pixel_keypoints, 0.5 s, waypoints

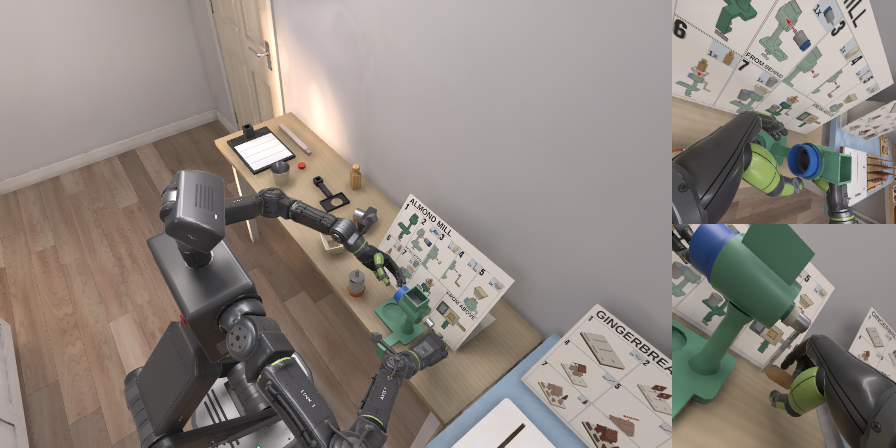R 285 364 1149, 39 39 83, 72 -69 -2, 22, tips 15 21 124, 15 73 126, 6 43 74, -10 41 65, -21 39 58. L 178 177 1198, 42 78 -46, -63 -11 -77, 68, tips 15 -6 125, 23 -88 126, 6 -88 125, -10 -40 66, -22 -39 60. Base. Camera 1166, 0 -67 -75

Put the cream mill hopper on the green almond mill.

R584672468587687470597673471t500500500i500499500m500500501r500500501l500500502 L539537500550584503563584497t500501500i500500500m500500500r500500500l500500500 B500500500
